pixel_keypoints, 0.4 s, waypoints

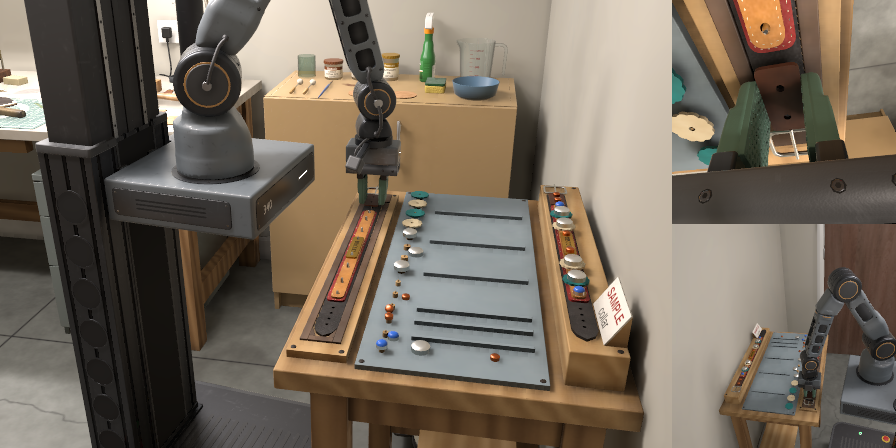R 70 -55 1348, 1 91 41, -98 -7 18, 26. Base. Camera 528, -1 -91 -41

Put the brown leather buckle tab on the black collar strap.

R536372503544463504527460502 B500500500
